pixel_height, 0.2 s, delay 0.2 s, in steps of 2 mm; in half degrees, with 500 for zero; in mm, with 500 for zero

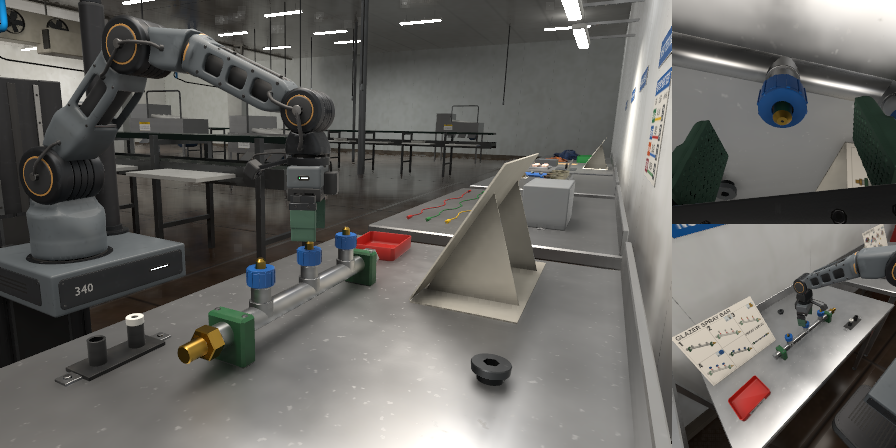R -42 165 772, 1 100 0, 11 0 99, 94. Camera 1178, 0 20 98, 100 -2 0

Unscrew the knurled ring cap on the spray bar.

R309242493500500500460
